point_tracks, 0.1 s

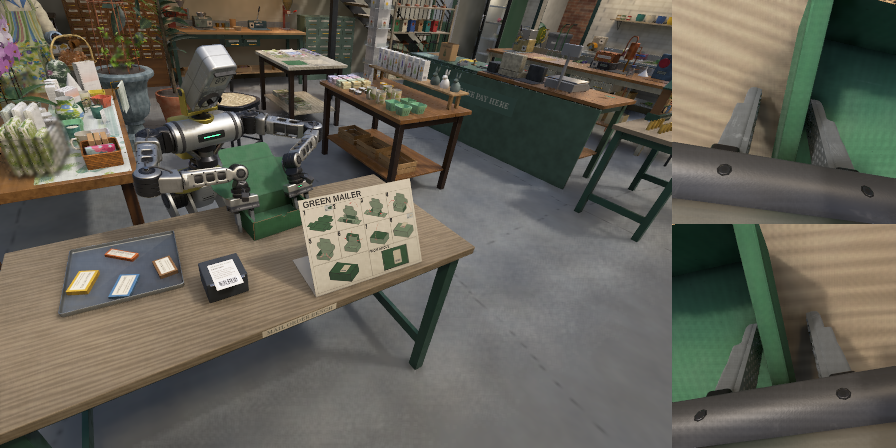R -339 13 1332, 7 96 29, -79 23 -57, 40. L -136 -58 1461, 19 92 35, -81 34 -47, 40. Base. Camera 806, 7 -82 -56
0: (240.7, 195.5, 1.298)
1: (252.7, 224.7, 1.349)
2: (237.9, 228.4, 1.315)
10: (295.7, 181.1, 1.420)
11: (296.0, 211.3, 1.447)
12: (308.3, 206.6, 1.475)
base: (0.000, 0.000, 0.000)

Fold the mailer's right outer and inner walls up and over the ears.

0: (239.6, 195.2, 1.299)
1: (253.2, 224.2, 1.346)
2: (238.4, 228.3, 1.314)
10: (295.9, 181.0, 1.422)
11: (296.2, 211.3, 1.444)
12: (308.5, 207.0, 1.473)
